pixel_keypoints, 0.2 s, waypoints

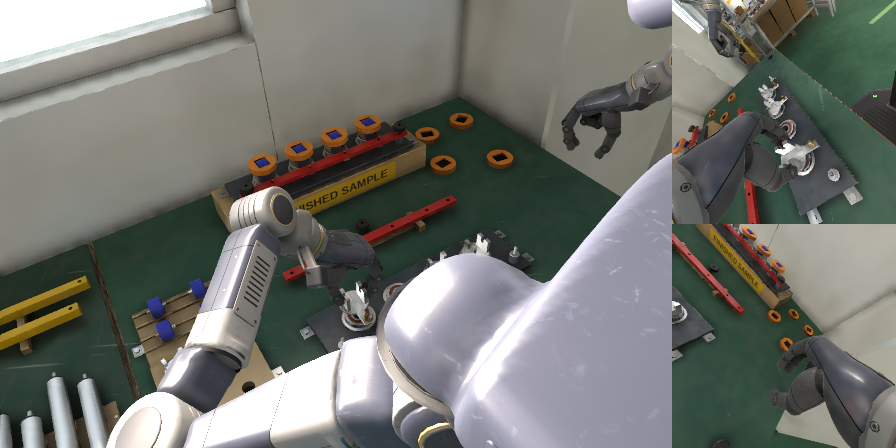R 467 -144 999, 8 73 67, -70 -44 56, 35, tips 15 22 124, 23 72 126, 6 72 125, -10 40 66, -22 39 59. L 29 112 865, 8 74 67, -90 35 -28, 31, tips 15 -23 124, 24 -69 125, 7 -69 125, -10 -42 56, -22 -42 51. Base. Camera 760, -8 -73 -68

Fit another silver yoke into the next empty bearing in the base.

R764297500761390502735377498t500500500i500500500m500500500r500500500l500500500 L547495527539581527557569523t503470489i498517495m498517493r500501500l501501501 B500500500
